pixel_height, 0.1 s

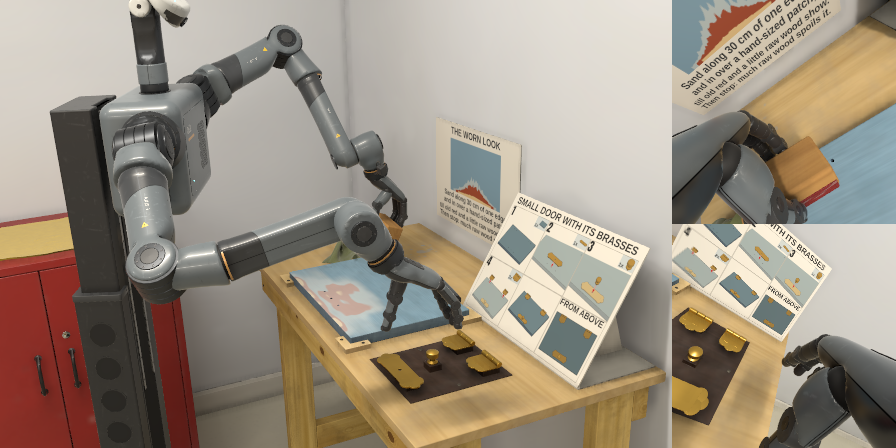R 116 608 1209, 0 100 0, 98 0 21, 96, tips 17 -13 122, 29 106 123, 6 107 125, -18 107 121. L 100 674 1915, -28 95 -15, -85 -32 -43, 47, tips 16 -12 123, 26 -75 124, 6 -76 125, -15 -75 121. Camera 803, -2 33 94, 100 5 0

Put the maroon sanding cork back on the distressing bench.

R418318195t500500500r500500500 L390223126504483495485t504458488i498522494m500513496r500506499
